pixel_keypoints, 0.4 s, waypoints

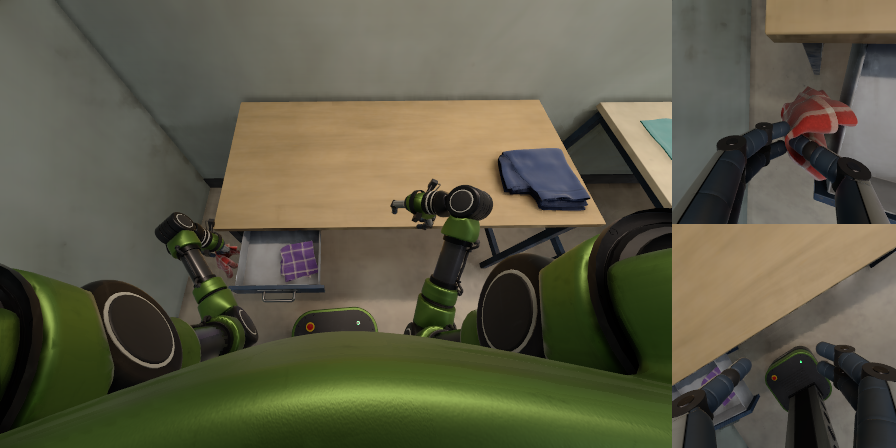R 227 -22 754, -2 24 97, 90 42 -9, 70, tips 0 -44 145, 12 42 146, -12 43 147. L -454 105 899, -29 37 88, 96 11 27, 0, tips 0 13 144, 12 -2 146, -12 -3 145. Base. Camera 1706, 0 -42 -91

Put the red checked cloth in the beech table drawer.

R585470500557478500586498499t500501500i500500500m500500500 L409528531416543529408542527t500489495i500510495m500508496 B500500500
